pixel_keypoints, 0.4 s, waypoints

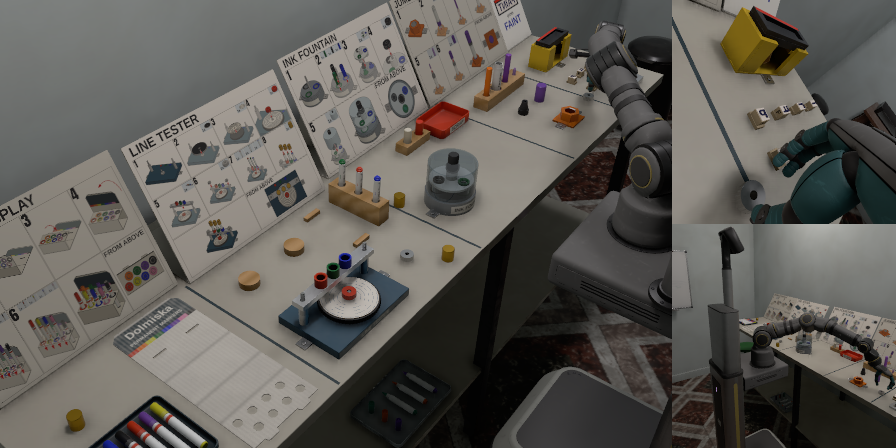R 692 -382 2130, 1 78 62, 29 -60 75, 38, tips 13 14 104, 20 65 105, 5 65 106. Base. Camera 1920, -1 -78 -62

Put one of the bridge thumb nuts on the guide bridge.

R758246511749312512750300509t500505500i500497500m500497500
